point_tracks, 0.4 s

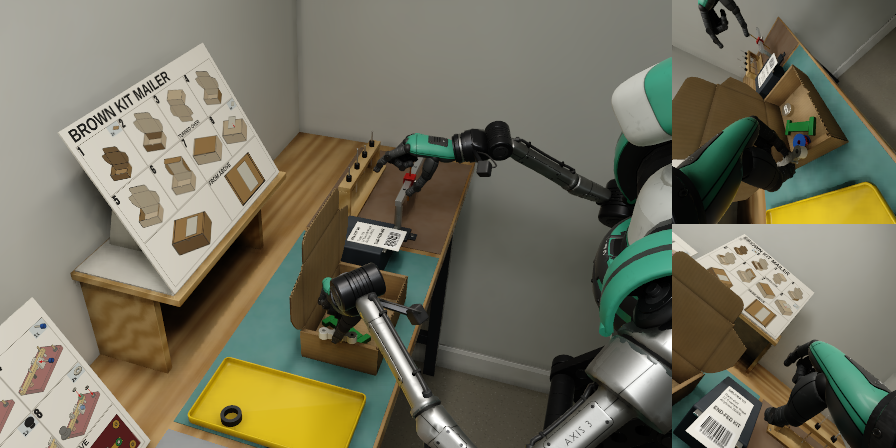R 122 -94 1323, -58 62 53, -80 -55 -24, 47, tips 15 4 125, 15 89 125, 6 44 74, -10 40 66, -22 39 60. L 4 186 1107, -31 76 57, -17 55 -82, 4, tips 15 -33 124, 16 -59 125, 7 -45 63, -10 -42 56, -22 -42 51. Base. Camera 871, 1 -83 -56
0: (432.1, 138.3, 1.259)
1: (406.4, 187.1, 1.331)
2: (381.2, 168.7, 1.315)
3: (0.015, 0.004, 0.125)
4: (0.015, 0.089, 0.125)
5: (0.006, 0.044, 0.074)
6: (-0.010, 0.040, 0.066)
7: (-0.022, 0.039, 0.060)
10: (359.7, 281.1, 1.039)
11: (336.0, 334.7, 1.098)
12: (338.3, 325.3, 1.117)
13: (0.015, -0.033, 0.124)
14: (0.016, -0.059, 0.125)
15: (0.007, -0.045, 0.063)
16: (-0.010, -0.042, 0.056)
17: (-0.022, -0.042, 0.051)
base: (0.000, 0.000, 0.000)

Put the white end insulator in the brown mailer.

0: (432.1, 138.3, 1.259)
1: (406.3, 187.0, 1.331)
2: (381.3, 168.7, 1.315)
5: (0.006, 0.044, 0.075)
6: (-0.010, 0.041, 0.066)
7: (-0.021, 0.039, 0.060)
10: (368.0, 268.2, 1.074)
11: (344.6, 319.2, 1.136)
12: (346.9, 311.9, 1.152)
13: (0.021, -0.067, 0.108)
14: (0.022, -0.027, 0.109)
15: (0.007, -0.045, 0.062)
16: (-0.011, -0.043, 0.056)
17: (-0.021, -0.041, 0.052)
